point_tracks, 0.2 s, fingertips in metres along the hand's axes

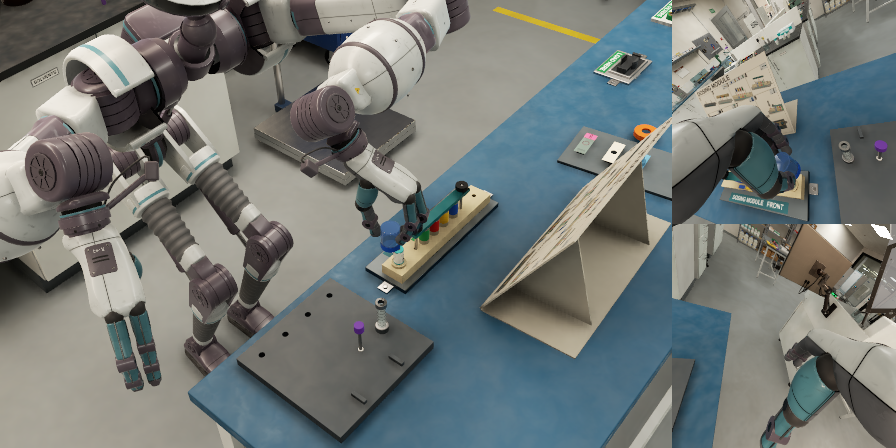R -271 155 1065, 8 72 69, 30 64 -71, 119, tips 21 -14 152, 30 130 154, 6 130 155. L 97 11 1380, 6 74 67, -97 -12 22, 27, tips 21 -33 153, 33 -80 154, 9 -81 154. Base. Camera 1116, -7 -73 -68
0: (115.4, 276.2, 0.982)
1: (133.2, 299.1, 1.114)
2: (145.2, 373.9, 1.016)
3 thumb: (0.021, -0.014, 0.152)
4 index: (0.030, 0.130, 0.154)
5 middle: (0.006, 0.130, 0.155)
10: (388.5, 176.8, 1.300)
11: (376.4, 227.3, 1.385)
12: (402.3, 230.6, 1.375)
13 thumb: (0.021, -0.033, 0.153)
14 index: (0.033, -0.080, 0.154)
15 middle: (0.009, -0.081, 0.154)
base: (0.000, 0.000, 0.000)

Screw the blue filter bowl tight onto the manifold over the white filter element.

0: (115.5, 276.7, 0.982)
1: (133.3, 299.5, 1.114)
2: (145.3, 374.4, 1.016)
10: (395.6, 173.9, 1.332)
11: (387.2, 224.0, 1.416)
12: (404.8, 225.2, 1.411)
13 thumb: (0.022, -0.044, 0.150)
14 index: (0.032, -0.074, 0.152)
15 middle: (0.008, -0.075, 0.152)
